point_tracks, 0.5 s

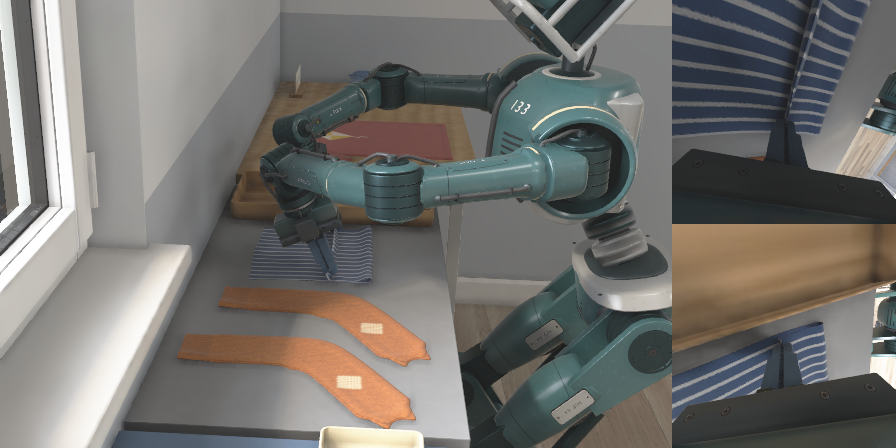R -3 -1 1850, 39 86 33, 92 -35 -18, 2. L -12 77 1651, 39 86 34, 92 -35 -17, 2. Base. Camera 1461, 3 -93 -37
0: (309.6, 170.0, 1.810)
1: (328.3, 224.6, 1.852)
2: (338.6, 220.7, 1.848)
10: (301.5, 208.3, 1.611)
11: (334.0, 264.0, 1.649)
12: (322.4, 268.3, 1.653)
base: (0.000, 0.000, 0.000)

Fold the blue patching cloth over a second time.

0: (310.6, 166.4, 1.808)
1: (298.0, 223.5, 1.853)
2: (328.0, 223.1, 1.850)
10: (302.3, 203.8, 1.608)
11: (321.7, 266.0, 1.652)
12: (288.1, 266.5, 1.654)
